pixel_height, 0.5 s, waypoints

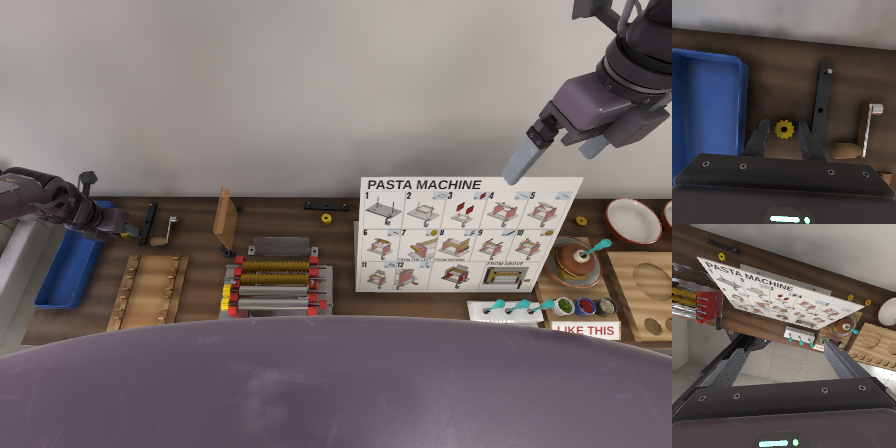R 277 330 258, 0 100 0, 94 0 34, 110. L -544 751 358, 0 98 18, 100 0 -1, 40. Base. Head 0 63. Camera 767, 0 89 45, 100 0 0

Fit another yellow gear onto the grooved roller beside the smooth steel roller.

R553159438500500500500 L124231017499500500460 B500500500
